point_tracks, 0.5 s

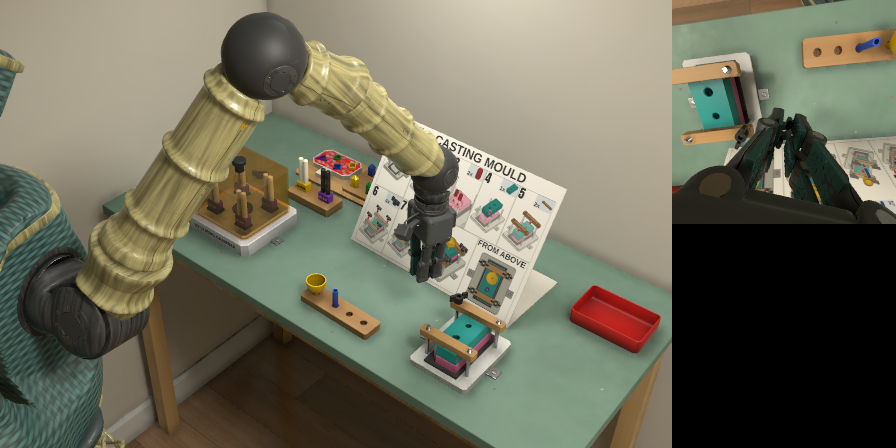R 174 85 1695, 0 79 61, -43 -55 71, 13. Base. Camera 1230, 0 -80 -60
0: (428.9, 217.5, 1.622)
1: (429.3, 272.0, 1.684)
2: (420.6, 262.0, 1.707)
base: (0.000, 0.000, 0.000)

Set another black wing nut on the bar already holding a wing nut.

0: (488.2, 237.1, 1.566)
1: (485.9, 290.1, 1.633)
2: (477.2, 285.1, 1.644)
